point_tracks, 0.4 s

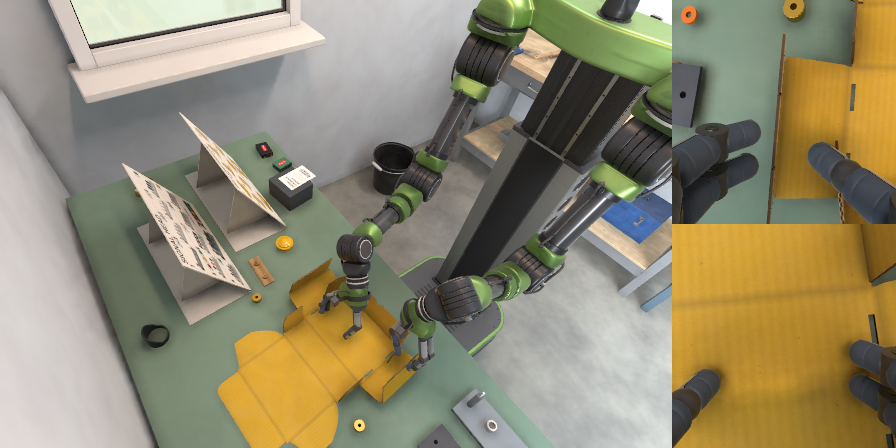R 0 276 1087, -42 74 52, -63 -65 42, 80, tips 0 -49 146, 12 48 147, -12 48 147. L 168 320 923, -18 89 42, -64 -43 63, 29, tips 0 24 146, 12 -23 147, -12 -23 146. Base. Camera 1829, 8 -64 -76
0: (353.9, 292.6, 1.025)
1: (346.3, 333.6, 1.066)
2: (324.1, 306.9, 1.108)
3: (0.000, -0.049, 0.146)
4: (0.012, 0.048, 0.147)
5: (-0.012, 0.048, 0.147)
10: (418.0, 316.5, 0.873)
11: (397.1, 349.1, 0.939)
12: (412.7, 362.3, 0.908)
13: (0.000, 0.024, 0.146)
14: (0.012, -0.023, 0.147)
15: (-0.012, -0.023, 0.146)
base: (0.000, 0.000, 0.000)

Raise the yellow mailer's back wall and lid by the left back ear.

0: (353.3, 295.5, 1.040)
1: (346.3, 335.6, 1.083)
2: (324.3, 309.0, 1.125)
3: (0.000, -0.052, 0.146)
4: (0.012, 0.047, 0.147)
5: (-0.012, 0.044, 0.148)
10: (419.0, 312.9, 0.866)
11: (398.1, 345.9, 0.932)
12: (413.9, 359.2, 0.901)
13: (0.000, 0.023, 0.145)
